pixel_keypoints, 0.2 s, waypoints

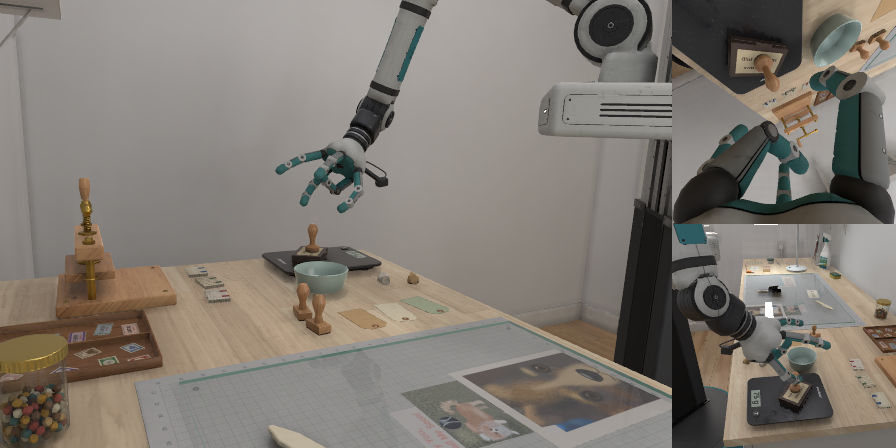R -36 -55 1096, -50 79 -36, -49 -60 -64, 134, tips 0 28 100, 56 -18 147, 58 80 142, -58 80 142, -56 -18 147. Camera 294, 3 -98 -18

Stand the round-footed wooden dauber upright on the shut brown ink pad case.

R515366501500451488475402516t500420547i495502500m474464504r526464504l505502500
